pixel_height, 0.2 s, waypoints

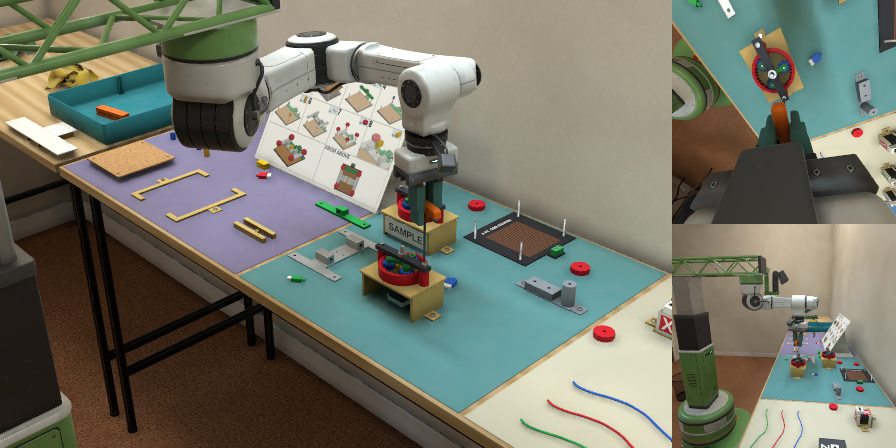R 129 738 1407, 0 100 0, 89 0 46, 20. Base. Camera 934, -1 47 88, 100 3 0

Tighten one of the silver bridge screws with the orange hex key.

R424214196500502500480
